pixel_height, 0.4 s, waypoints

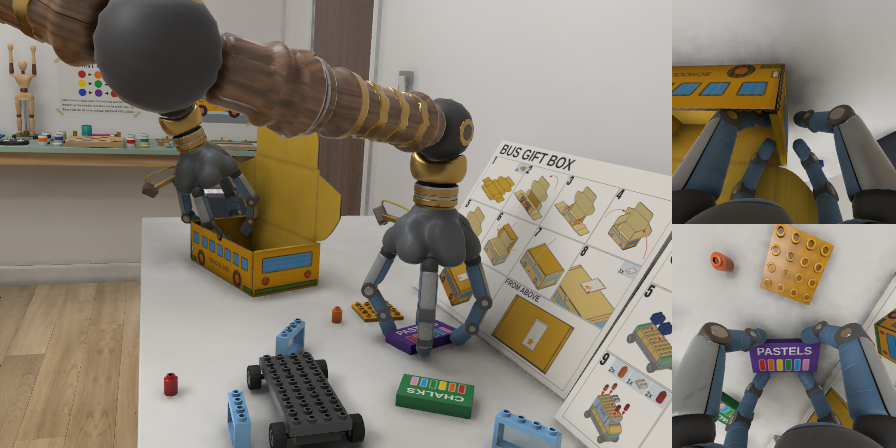R 144 352 865, 0 100 0, 99 0 -15, 74, tips 0 -46 179, 47 -1 179, -1 47 179, -47 2 179. L -191 319 1244, 37 91 17, -92 33 22, 44, tips 0 33 179, 32 0 178, 1 -31 178, -32 1 178. Base. Camera 371, 1 23 97, 100 -6 0

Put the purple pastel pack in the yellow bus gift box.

R424315039500499500483t500507497i490502497m502490497r512497496 L229229052494500509520t500509500i510500501m499489501r489499502 B500500500
